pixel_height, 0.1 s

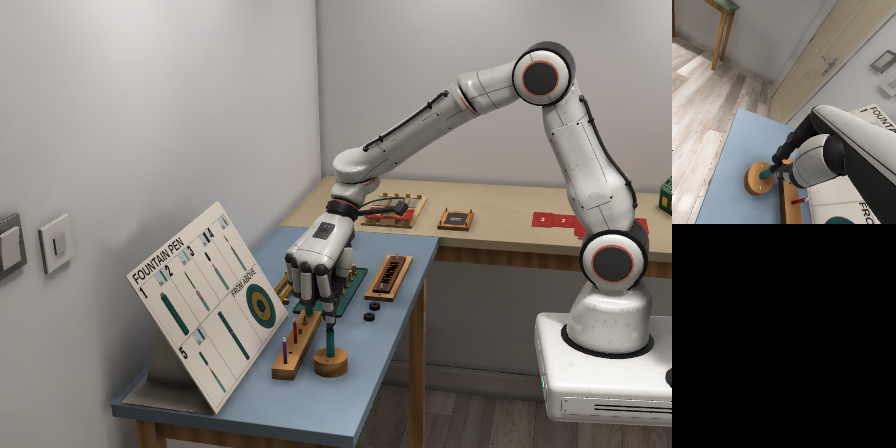R -35 743 1504, -2 100 -6, -57 -6 -82, 0, tips 11 53 177, 31 71 178, 9 63 99, -14 59 88, -31 58 80. Base. Camera 863, -1 35 94, 100 3 0

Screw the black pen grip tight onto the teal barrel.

R327315118t511509497i496495497m500500499r500500499l500500500 B500500500
